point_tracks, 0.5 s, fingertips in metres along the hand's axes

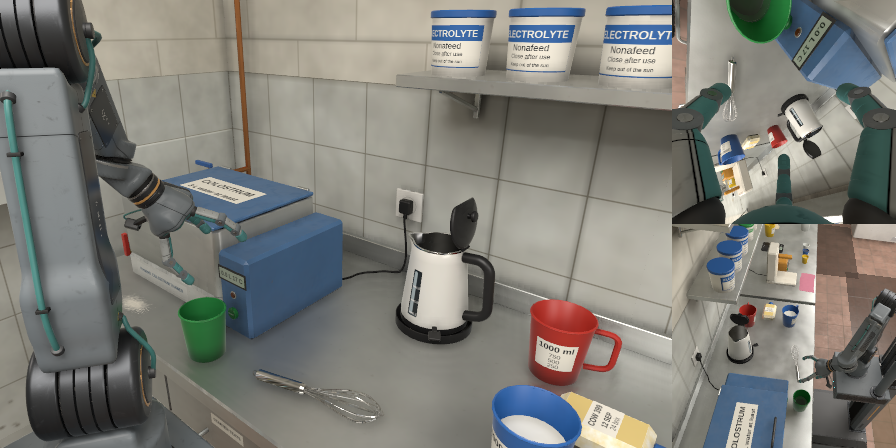R -237 43 923, 51 61 60, 49 -79 38, 127, tips 0 -72 147, 62 36 147, -62 36 147. Camera 659, 0 -93 -37
0: (163.8, 206.0, 0.851)
1: (186.5, 278.1, 0.895)
2: (231.9, 215.5, 0.951)
3 thumb: (0.000, -0.072, 0.147)
4 index: (0.062, 0.036, 0.147)
5 middle: (-0.062, 0.036, 0.147)

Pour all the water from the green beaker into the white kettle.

0: (158.0, 236.5, 0.903)
1: (174.4, 307.7, 0.929)
2: (207.7, 250.3, 1.026)
3 thumb: (0.000, -0.071, 0.146)
4 index: (0.062, 0.035, 0.146)
5 middle: (-0.062, 0.035, 0.146)
